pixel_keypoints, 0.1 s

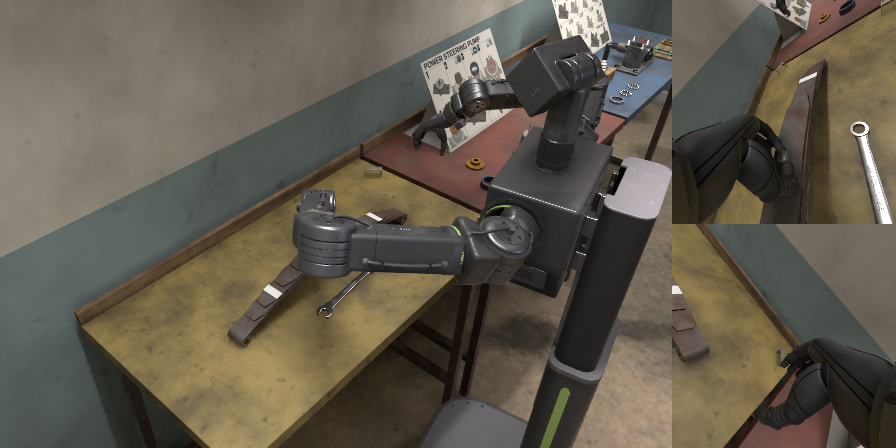R 260 -208 1703, -1 79 61, -90 -27 34, 58, tips 12 4 105, 18 75 105, 4 74 105, -10 75 102, -23 76 91. L -22 45 1475, -1 80 60, -5 60 -80, 5, tips 15 -27 90, 15 -52 91, 6 -38 53, -8 -34 48, -18 -34 44. Base. Camera 1038, 1 -79 -61

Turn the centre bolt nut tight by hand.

R596329500606392499578381501t500500500i500500500r500500500l500500500 L490465499489529503492522498t500492497i502508497m500500501r500500500l500500500 B500500500
